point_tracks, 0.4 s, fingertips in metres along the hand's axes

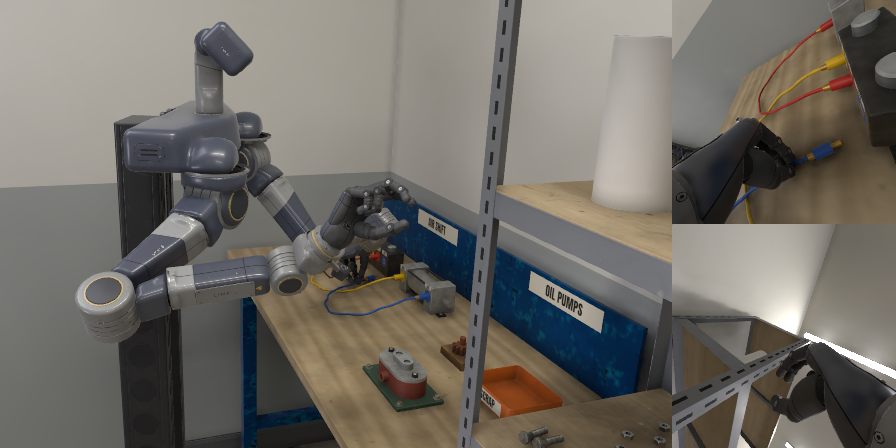R 109 -19 1079, 79 1 -61, 20 -95 24, 26, tips 15 27 124, 24 68 125, 7 68 125, -10 40 66, -21 39 60. L 60 168 2046, -3 96 29, 74 21 -64, 0, tips 15 -35 126, 24 -51 126, 4 -50 126, -10 -41 62, -21 -40 56. Base. Camera 745, 3 -96 -28
0: (343.1, 211.4, 1.152)
1: (399.7, 224.8, 1.073)
2: (404.7, 198.1, 1.084)
3 thumb: (0.015, 0.027, 0.124)
4 index: (0.024, 0.068, 0.125)
5 middle: (0.007, 0.068, 0.125)
6 ring: (-0.010, 0.040, 0.066)
7 little: (-0.021, 0.039, 0.060)
10: (355.9, 240.7, 2.012)
11: (357.0, 278.8, 2.039)
12: (351.9, 277.0, 2.052)
13 thumb: (0.015, -0.035, 0.126)
14 index: (0.024, -0.051, 0.126)
15 middle: (0.004, -0.050, 0.126)
16 ring: (-0.010, -0.041, 0.062)
17 little: (-0.021, -0.040, 0.056)
base: (0.000, 0.000, 0.000)

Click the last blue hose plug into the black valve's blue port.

0: (343.1, 211.6, 1.152)
1: (399.8, 224.8, 1.073)
2: (404.8, 198.2, 1.084)
5 middle: (0.007, 0.067, 0.125)
10: (354.3, 243.1, 1.990)
11: (355.3, 281.6, 2.018)
12: (350.3, 279.8, 2.031)
13 thumb: (0.017, -0.061, 0.116)
14 index: (0.021, -0.039, 0.121)
15 middle: (0.005, -0.039, 0.120)
16 ring: (-0.010, -0.040, 0.058)
17 little: (-0.021, -0.040, 0.053)
